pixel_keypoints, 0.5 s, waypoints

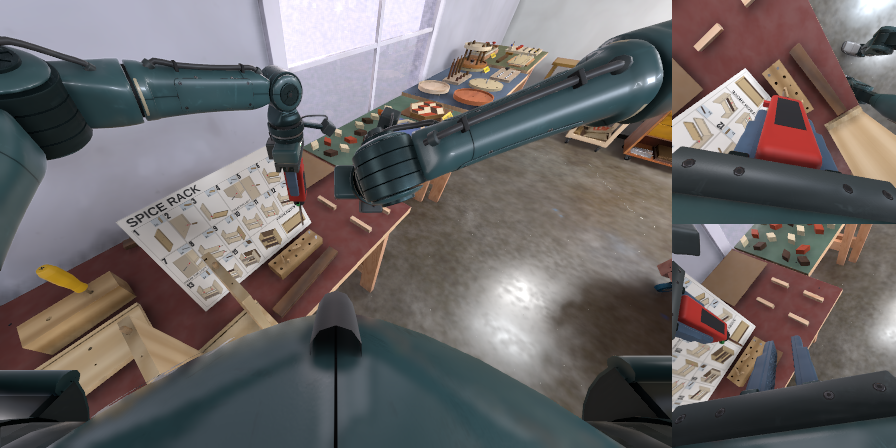R 53 -68 440, -1 -6 100, 100 0 0, 20. L -98 -97 546, 0 66 75, 0 75 -66, 42. Base. Head 0 49. Camera 1404, 0 -66 -75

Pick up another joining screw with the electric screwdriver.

R536435499516447499536447499 L470404635474471625474451605 E500500
